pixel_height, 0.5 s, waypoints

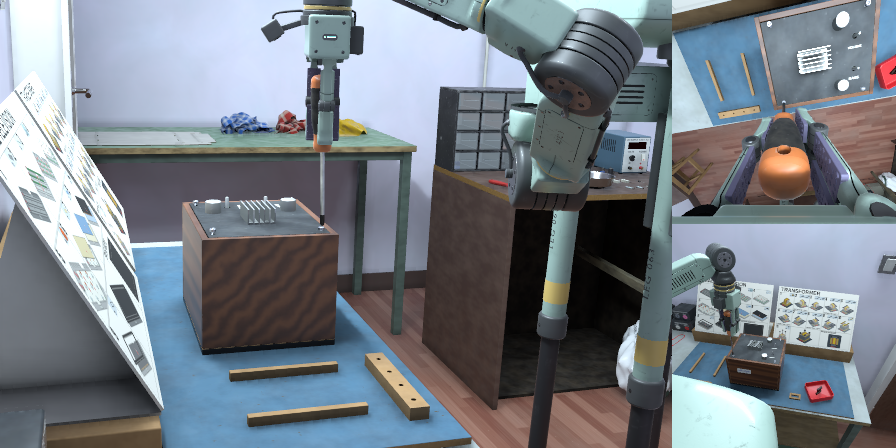R -11 132 1082, 0 100 0, -11 0 99, 29. Base. Camera 441, 1 24 97, 100 -4 0

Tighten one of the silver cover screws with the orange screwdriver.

R323128309500381500471 B500499500
